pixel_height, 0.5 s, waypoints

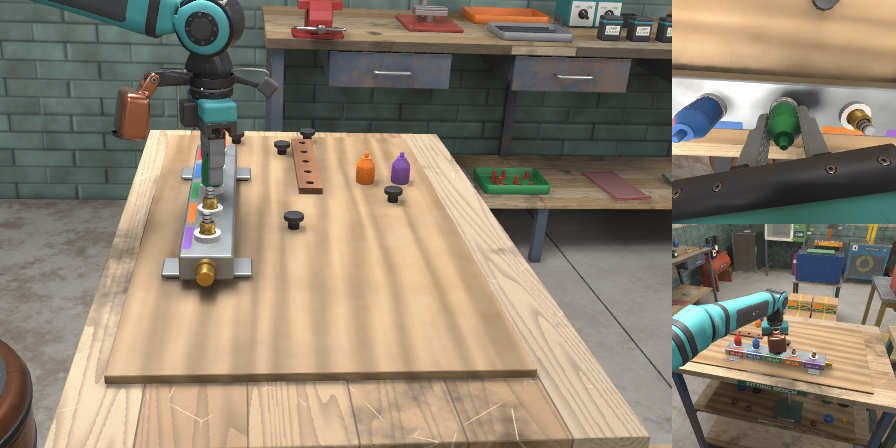R -167 437 1191, 0 100 0, 38 0 -93, 31. Camera 525, 2 40 92, 100 -5 0

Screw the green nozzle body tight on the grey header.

R212171088500455500515
